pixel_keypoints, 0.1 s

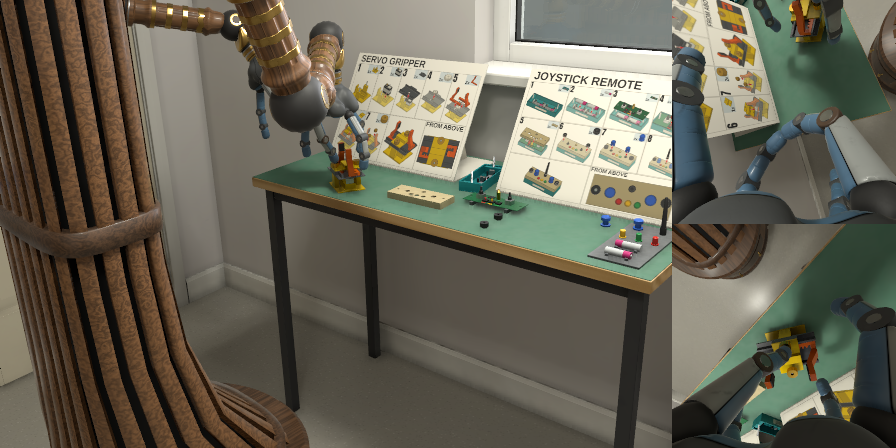R -4 -164 1886, 6 93 37, 69 -30 66, 73, tips 0 2 177, 95 0 179, 0 95 179, -94 0 179. L -101 -310 2088, 61 79 6, -38 36 -85, 0, tips 0 8 162, 131 0 169, 0 -8 162, -131 0 169. Base. Camera 629, -6 -93 -37

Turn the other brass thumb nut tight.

R494331502478407510516397494t500498501i500500500m500499501r500500500 L435275500t500498499i500500500m500503498r500500500 B500500500
